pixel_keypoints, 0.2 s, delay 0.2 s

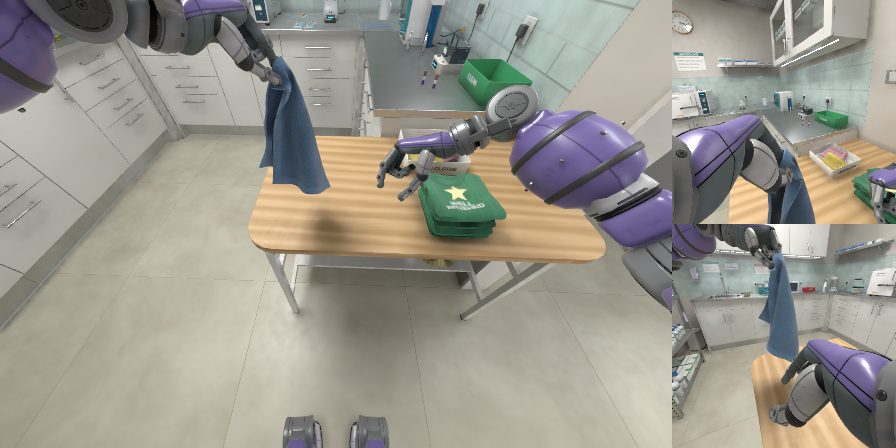R 118 -75 469, -42 82 40, -77 -55 32, 21, tips 15 22 125, 15 72 126, 7 43 74, -10 40 66. L -98 -242 365, 59 36 73, -15 93 -34, 0, tips 16 -40 123, 16 -56 124, 6 -45 63, -10 -43 56. Base. Head 0 52. Camera 1311, 0 -62 -78

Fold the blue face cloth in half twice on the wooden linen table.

R588362499562452502548439497t500501500i500499500m500500500r500500500 L366153505437287485442274484t501485494i503514495m500500500r500500500 B500500500
